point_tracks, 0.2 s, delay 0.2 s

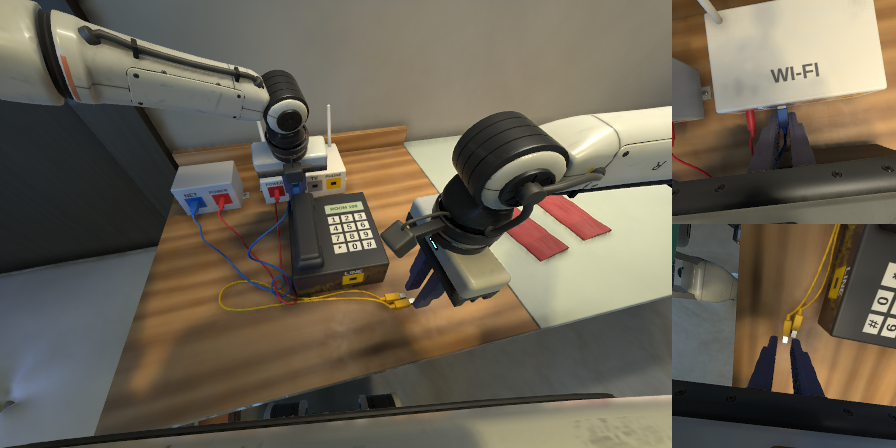R 137 115 387, 0 64 77, -23 -75 63, 20. L -94 -72 558, -8 36 93, 98 -16 14, 14. Base. Head -4 50. Camera 424, 0 -65 -76
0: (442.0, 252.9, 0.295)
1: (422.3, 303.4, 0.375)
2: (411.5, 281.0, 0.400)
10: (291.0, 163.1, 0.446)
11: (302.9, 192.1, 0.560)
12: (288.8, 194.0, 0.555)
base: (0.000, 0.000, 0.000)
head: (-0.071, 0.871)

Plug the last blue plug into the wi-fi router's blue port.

0: (441.4, 252.2, 0.297)
1: (421.9, 302.8, 0.376)
2: (411.2, 280.5, 0.401)
10: (290.4, 160.3, 0.453)
11: (299.4, 188.7, 0.567)
12: (291.2, 189.8, 0.564)
